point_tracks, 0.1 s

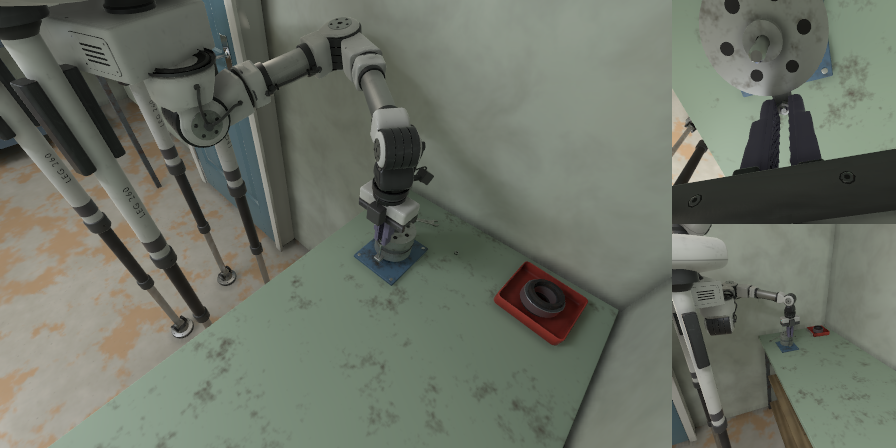R 101 28 672, 0 68 73, 69 53 -49, 10. Base. Camera 624, 1 -68 -74
0: (388.6, 194.3, 0.585)
1: (376.5, 232.0, 0.680)
2: (386.9, 239.5, 0.665)
base: (0.000, 0.000, 0.000)

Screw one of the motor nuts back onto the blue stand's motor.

0: (388.4, 194.4, 0.584)
1: (379.4, 231.0, 0.682)
2: (383.9, 240.5, 0.663)
